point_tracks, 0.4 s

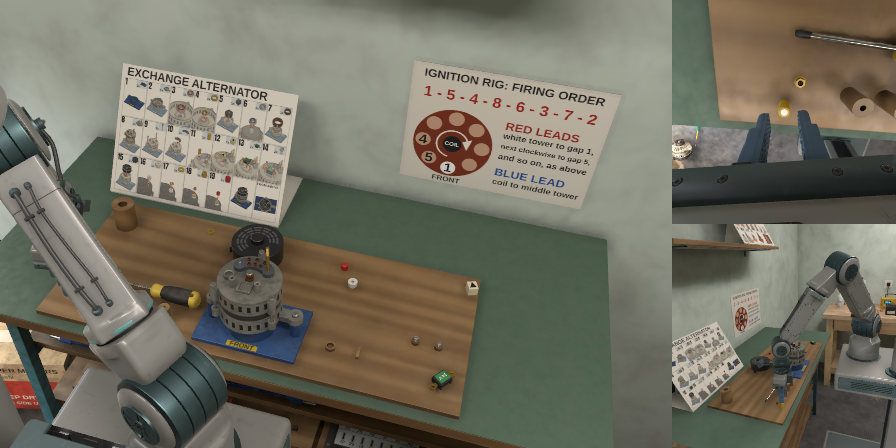R -499 127 1355, -4 74 67, 100 9 -4, 28. Base. Camera 1087, 4 -74 -67
0: (62.6, 243.5, 1.275)
1: (63.9, 287.5, 1.356)
2: (88.2, 289.8, 1.354)
base: (0.000, 0.000, 0.000)

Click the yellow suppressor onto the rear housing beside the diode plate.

0: (66.3, 254.2, 1.294)
1: (67.2, 296.9, 1.374)
2: (91.3, 299.2, 1.373)
